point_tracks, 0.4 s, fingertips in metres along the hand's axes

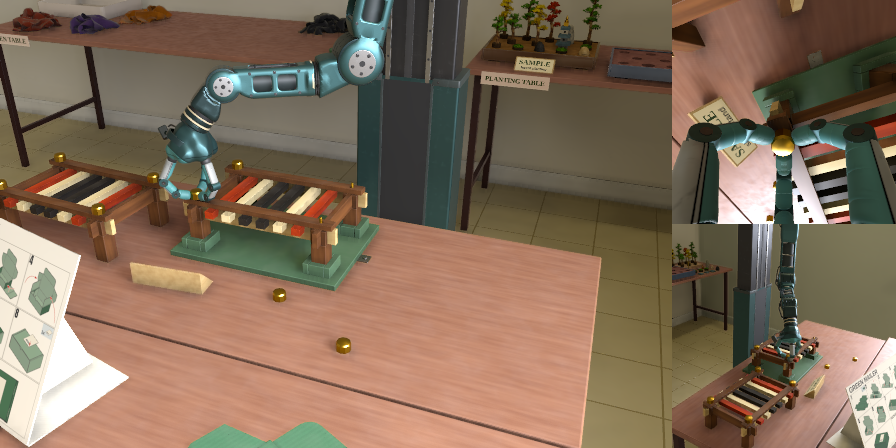R -282 -53 1379, 0 88 47, 95 -15 27, 21, tips 0 -20 135, 16 9 136, -15 9 136. Base. Camera 1466, 0 -88 -47
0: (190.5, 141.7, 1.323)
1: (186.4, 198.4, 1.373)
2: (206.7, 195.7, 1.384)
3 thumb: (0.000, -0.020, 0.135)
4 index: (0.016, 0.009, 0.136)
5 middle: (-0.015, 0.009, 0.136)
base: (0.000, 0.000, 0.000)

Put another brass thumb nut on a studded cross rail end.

0: (190.3, 141.6, 1.323)
1: (185.8, 198.5, 1.373)
2: (206.9, 195.4, 1.385)
3 thumb: (0.000, -0.021, 0.135)
4 index: (0.017, 0.010, 0.136)
5 middle: (-0.016, 0.009, 0.136)
